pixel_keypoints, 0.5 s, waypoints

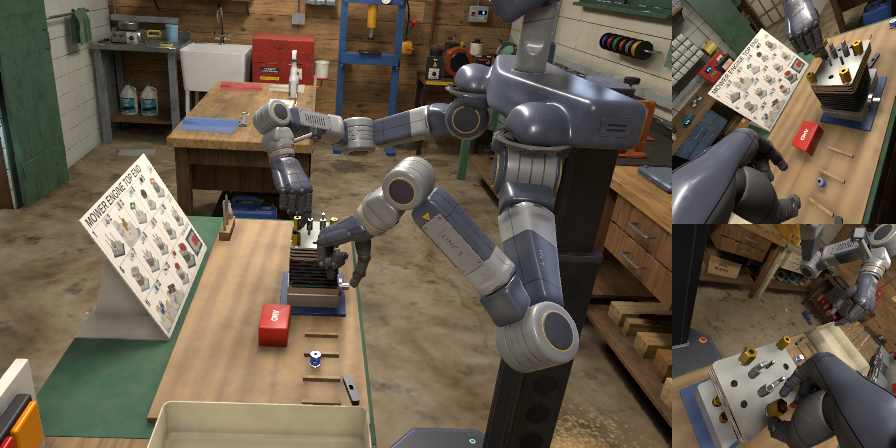R -87 -13 1310, -5 91 41, 51 37 -78, 14, tips 15 26 124, 15 68 125, 7 43 74, -10 40 66, -21 39 60. L 12 92 1020, -6 91 41, 84 27 -48, 19, tips 14 -24 124, 15 -72 125, 6 -44 74, -10 -40 66, -21 -39 60. Base. Camera 722, 6 -91 -41

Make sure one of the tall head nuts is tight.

R463415501459487498464493504t500508500i500493500m500500500r500500500l501500500 L510483500516582499496569501t500500500i500500500m500500500r500500500l500500500 B500500500
